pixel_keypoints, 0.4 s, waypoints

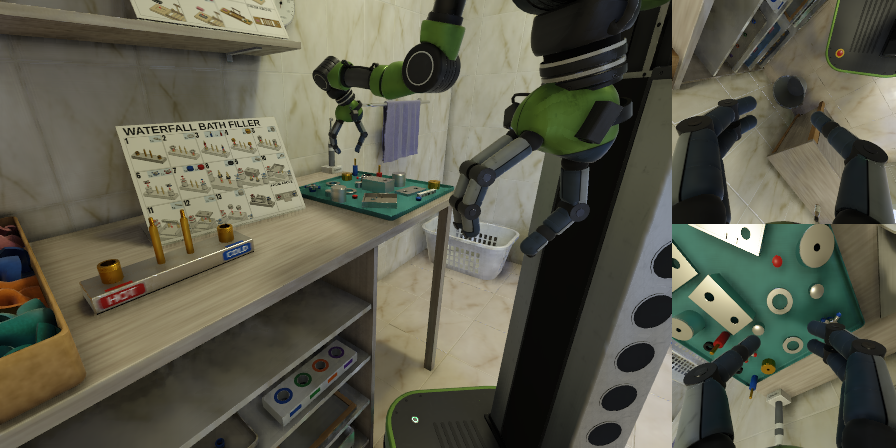R 38 -253 1074, -3 91 42, -96 9 -27, 52, tips 0 -35 145, 12 34 147, -12 34 147. L 172 7 333, -35 88 33, 93 31 17, 60, tips 0 39 145, 12 -38 146, -12 -38 146. Base. Camera 314, -2 -93 -36

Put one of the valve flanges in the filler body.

R511363529522416524500419522t500500501i500500500m500500500 L731338500697527501628489499t500500500i500499500m500499500 B500500500
